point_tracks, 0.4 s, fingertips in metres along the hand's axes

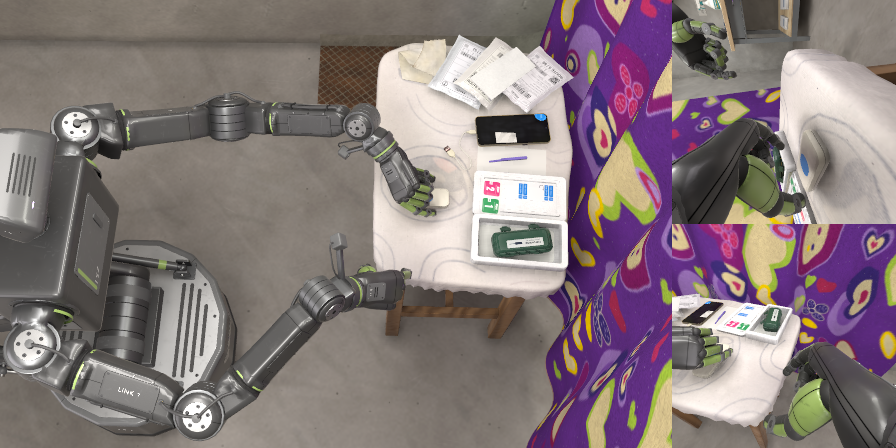R 100 91 1589, 10 -19 98, 99 10 -8, 39, tips 15 10 125, 15 83 126, 6 44 74, -10 40 66, -21 39 59. L 203 -62 1717, 82 24 52, 2 -92 39, 43, tips 15 -7 124, 15 -87 126, 6 -44 74, -10 -40 66, -21 -39 59. Camera 1610, -3 -38 -92
0: (382.5, 284.8, 1.472)
1: (370.4, 267.5, 1.591)
2: (399.8, 270.5, 1.587)
3 thumb: (0.015, 0.010, 0.125)
4 index: (0.015, 0.083, 0.126)
5 middle: (0.006, 0.044, 0.074)
6 ring: (-0.010, 0.040, 0.066)
7 little: (-0.021, 0.039, 0.059)
10: (385.3, 179.3, 1.654)
11: (429.0, 181.1, 1.729)
12: (429.6, 207.7, 1.704)
13 thumb: (0.015, -0.007, 0.124)
14 index: (0.015, -0.087, 0.126)
15 middle: (0.006, -0.044, 0.074)
16 ring: (-0.010, -0.040, 0.066)
17 little: (-0.021, -0.039, 0.059)

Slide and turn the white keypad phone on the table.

0: (382.6, 284.6, 1.473)
1: (370.5, 267.3, 1.593)
2: (399.7, 270.3, 1.588)
3 thumb: (0.016, 0.010, 0.124)
4 index: (0.015, 0.083, 0.125)
5 middle: (0.006, 0.044, 0.075)
7 little: (-0.021, 0.039, 0.060)
10: (384.4, 180.9, 1.669)
11: (427.7, 182.6, 1.744)
12: (428.3, 209.1, 1.719)
14 index: (0.015, -0.087, 0.125)
